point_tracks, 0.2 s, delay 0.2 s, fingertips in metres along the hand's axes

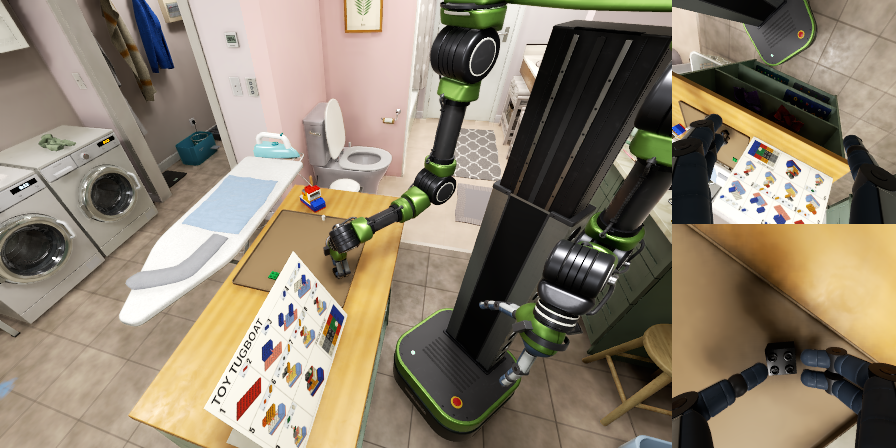R 8 167 1117, 5 74 67, 39 60 -70, 30, tips 0 -24 129, 12 24 130, -12 23 131. L 336 242 633, -19 50 84, -4 85 -52, 126, tips 0 75 145, 12 -74 147, -12 -74 147. Base. Camera 880, -6 -76 -65
0: (335.7, 245.9, 1.037)
1: (334.6, 263.8, 1.135)
2: (340.0, 273.6, 1.099)
3 thumb: (0.000, -0.024, 0.129)
4 index: (0.012, 0.024, 0.130)
5 middle: (-0.012, 0.023, 0.131)
10: (540.3, 327.1, 0.532)
11: (505.2, 378.9, 0.595)
12: (488.9, 304.7, 0.671)
13 thumb: (0.000, 0.075, 0.145)
14 index: (0.012, -0.074, 0.147)
15 middle: (-0.012, -0.074, 0.147)
base: (0.000, 0.000, 0.000)

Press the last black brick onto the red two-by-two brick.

0: (335.8, 246.7, 1.040)
1: (335.3, 265.8, 1.133)
2: (339.3, 273.0, 1.107)
3 thumb: (0.000, -0.016, 0.129)
4 index: (0.012, 0.018, 0.130)
5 middle: (-0.012, 0.016, 0.131)
10: (540.3, 327.1, 0.532)
11: (505.3, 379.0, 0.595)
12: (488.9, 304.7, 0.671)
